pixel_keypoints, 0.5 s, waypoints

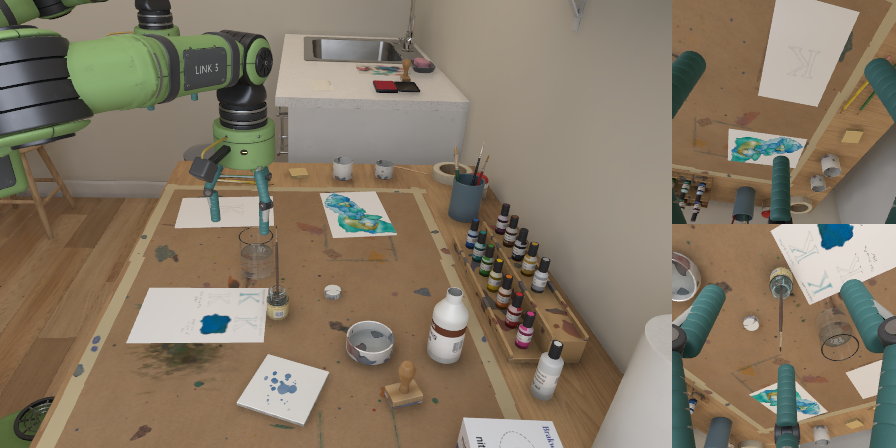R -131 -12 771, -5 86 50, -99 2 -13, 80. L -349 -251 1061, -4 87 50, -75 -36 56, 102. Camera 622, 4 -86 -50

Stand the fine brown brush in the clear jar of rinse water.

R421391556448488568398508534 L323226500
